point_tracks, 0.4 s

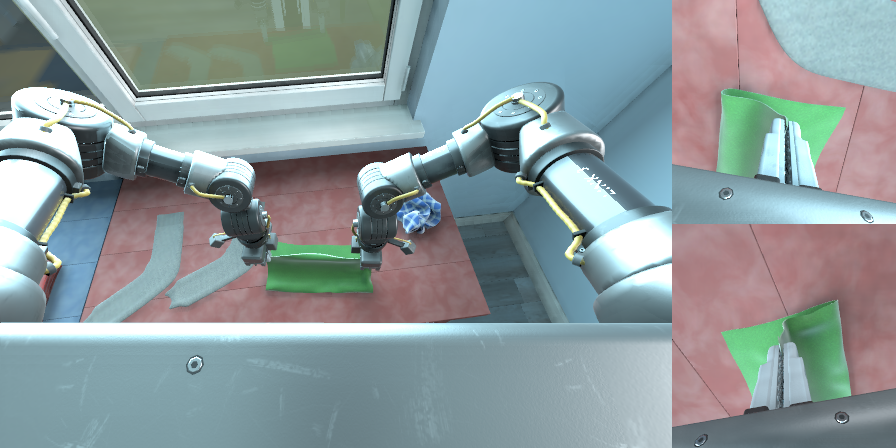R 82 97 738, 0 48 87, -4 87 -48, 3. L -188 87 743, 0 48 88, 3 -88 48, 2. Base. Head 0 61. Camera 1550, 0 -48 -88
0: (370.4, 239.8, 0.633)
1: (365.4, 255.1, 0.744)
2: (365.5, 263.0, 0.733)
10: (254.1, 235.6, 0.638)
11: (266.1, 251.3, 0.748)
12: (264.8, 259.0, 0.738)
base: (0.000, 0.000, 0.000)
head: (0.001, 1.071)

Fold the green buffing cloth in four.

0: (368.3, 231.1, 0.688)
1: (363.9, 246.9, 0.798)
2: (364.0, 253.2, 0.788)
10: (261.1, 227.4, 0.692)
11: (271.2, 243.3, 0.803)
12: (270.2, 249.8, 0.793)
head: (-0.001, 1.071)
